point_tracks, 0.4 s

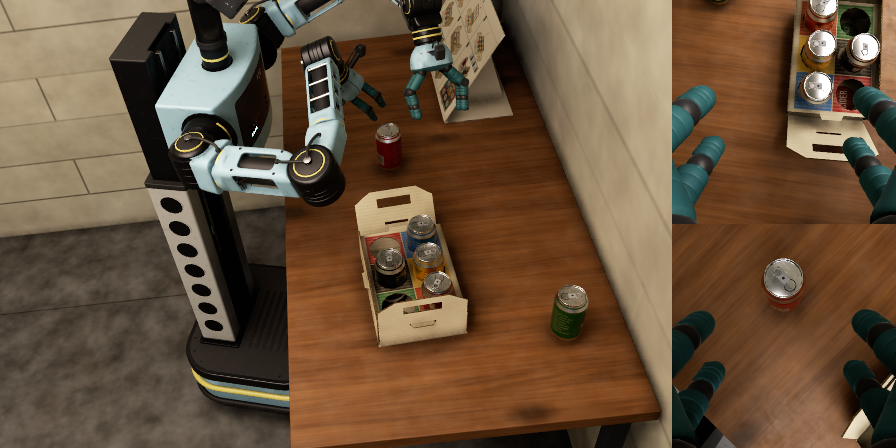R 58 -284 1766, 41 30 86, 75 44 -50, 82, tips 18 -49 131, 19 49 131, -19 49 131, -19 -49 131. L 214 -240 1568, 19 96 20, -98 21 -7, 82, tips 19 49 131, 19 -49 131, -19 -49 131, -19 49 131. Base. Camera 1353, -9 -69 -72
0: (339.2, 77.3, 1.662)
1: (343.4, 93.6, 1.792)
2: (376.7, 109.2, 1.740)
3: (0.018, -0.049, 0.131)
4: (0.019, 0.049, 0.131)
5: (-0.019, 0.049, 0.131)
6: (-0.019, -0.049, 0.131)
10: (428.5, 49.3, 1.545)
11: (414.3, 112.4, 1.565)
12: (461.7, 102.7, 1.572)
13: (0.019, 0.049, 0.131)
14: (0.019, -0.049, 0.131)
15: (-0.019, -0.049, 0.131)
16: (-0.019, 0.049, 0.131)
base: (0.000, 0.000, 0.000)

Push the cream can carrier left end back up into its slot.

0: (364.0, 75.9, 1.756)
1: (366.9, 91.0, 1.885)
2: (399.1, 105.5, 1.833)
3: (0.019, -0.049, 0.131)
10: (431.1, 18.9, 1.537)
11: (416.4, 82.6, 1.558)
12: (464.1, 73.2, 1.565)
